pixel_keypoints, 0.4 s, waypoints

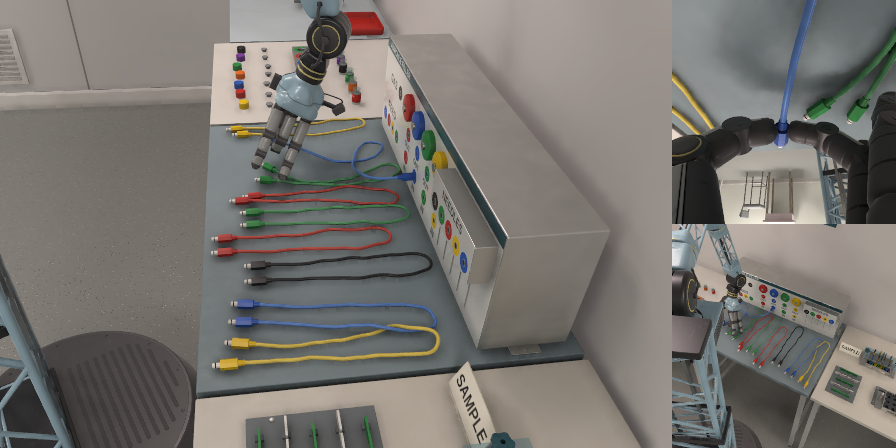R -134 -179 1310, -44 71 55, -2 60 -80, 9, tips 0 -19 158, 30 102 174, 0 13 160, -30 95 176. Camera 1566, 3 -79 -62

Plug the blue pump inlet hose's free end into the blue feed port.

R462284480446348487450357496t500518489i500505497m500472481r500497501
